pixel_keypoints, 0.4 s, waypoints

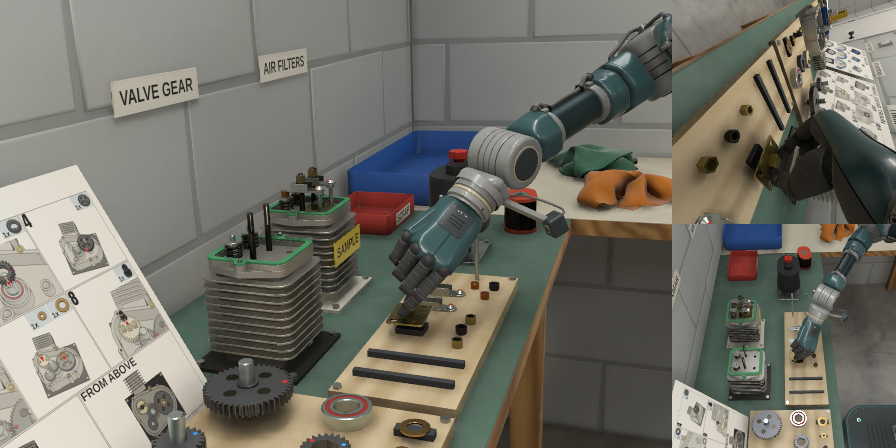R 91 99 965, -50 76 43, -37 26 -89, 5, tips 15 32 124, 17 59 126, 7 44 65, -10 41 57, -21 40 52. Base. Camera 1240, -5 -96 -28

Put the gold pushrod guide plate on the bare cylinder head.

R575410467525521467519529471t502515495i502486495m500501498r500500499l500501499
